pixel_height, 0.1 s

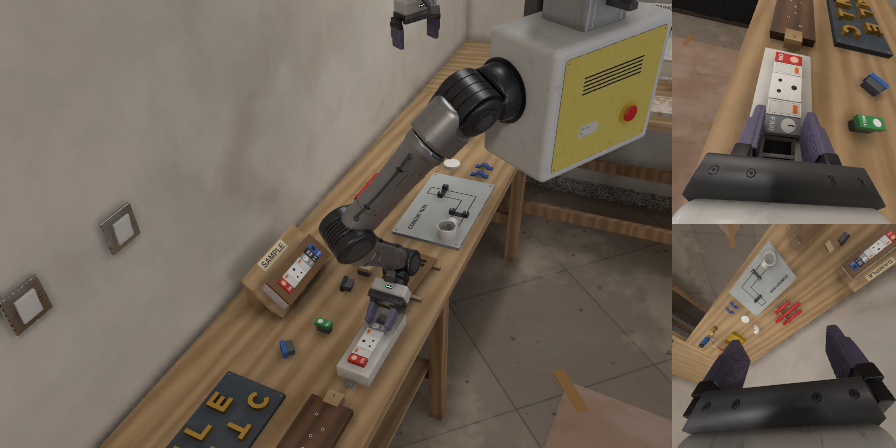R 148 578 1504, 0 100 0, -87 0 -50, 94. L 5 1148 1088, -43 47 -77, -88 0 48, 44. Base. Camera 1208, -6 60 79, 100 9 0

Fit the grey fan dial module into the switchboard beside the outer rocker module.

R415037630 L378320060500500500512 B500500500
